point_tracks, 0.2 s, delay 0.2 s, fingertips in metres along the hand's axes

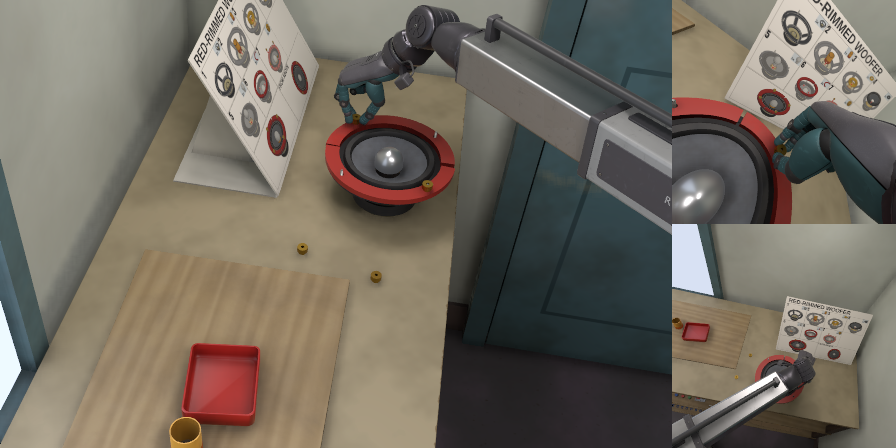R 38 -191 1559, -4 72 70, -93 -29 24, 9, tips 15 37 121, 23 60 122, 5 60 122, -8 28 66, -17 30 57. Base. Camera 1059, 7 -72 -70
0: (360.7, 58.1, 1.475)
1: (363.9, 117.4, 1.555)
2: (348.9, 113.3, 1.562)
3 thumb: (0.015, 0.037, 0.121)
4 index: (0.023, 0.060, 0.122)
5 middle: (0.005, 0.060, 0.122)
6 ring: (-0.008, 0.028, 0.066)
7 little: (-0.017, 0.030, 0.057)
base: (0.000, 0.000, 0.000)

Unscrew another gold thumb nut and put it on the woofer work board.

0: (360.9, 56.9, 1.476)
1: (361.0, 113.1, 1.563)
2: (350.7, 115.2, 1.556)
3 thumb: (0.015, 0.046, 0.117)
4 index: (0.023, 0.055, 0.121)
5 middle: (0.005, 0.056, 0.120)
6 ring: (-0.008, 0.028, 0.065)
7 little: (-0.016, 0.031, 0.057)
